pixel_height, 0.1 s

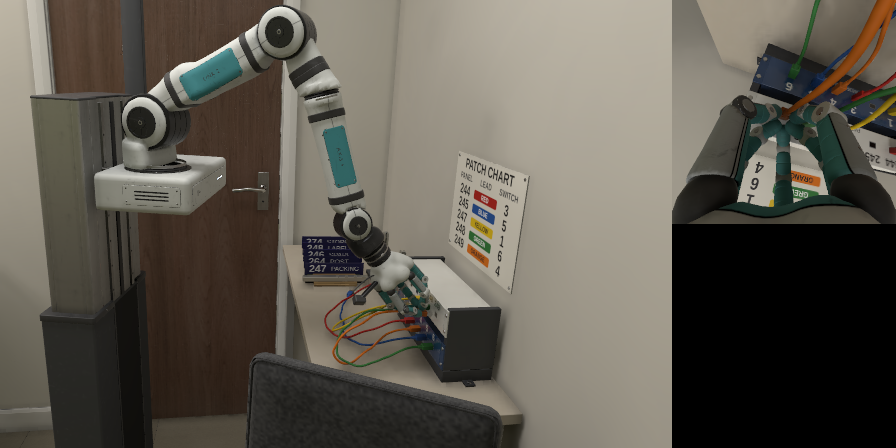R 213 491 1094, 65 76 7, 31 -34 89, 9, tips 0 -18 145, 16 2 143, 5 8 140, -7 8 141, -9 -5 140. Base. Camera 651, 1 27 96, 100 -5 0

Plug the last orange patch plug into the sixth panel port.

R418307157500499495491t500507497i488497495m498497498r503497498l502502499 B500500500
